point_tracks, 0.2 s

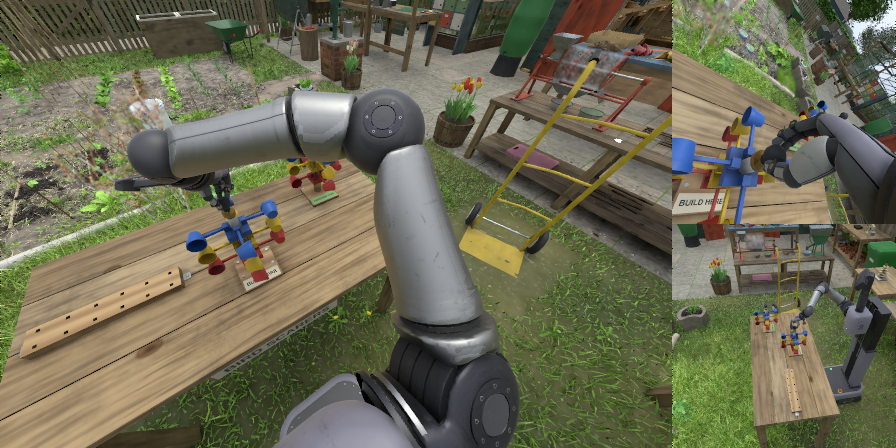R -257 -53 502, -3 64 77, -2 -77 64, 20, tips 13 22 104, 21 53 105, 6 56 105, -8 36 47. Base. Head -33 50. Camera 645, 0 -64 -77
0: (196.4, 151.8, 0.410)
1: (217.4, 205.6, 0.489)
2: (222.8, 193.2, 0.514)
3: (0.013, 0.022, 0.104)
4: (0.021, 0.053, 0.105)
5: (0.006, 0.056, 0.105)
6: (-0.008, 0.036, 0.047)
base: (0.000, 0.000, 0.000)
head: (-0.576, 0.871)

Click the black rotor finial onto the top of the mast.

0: (195.5, 150.2, 0.407)
1: (217.7, 202.0, 0.491)
2: (221.1, 194.2, 0.507)
3: (0.014, 0.035, 0.101)
4: (0.019, 0.047, 0.104)
5: (0.005, 0.050, 0.103)
head: (-0.573, 0.871)
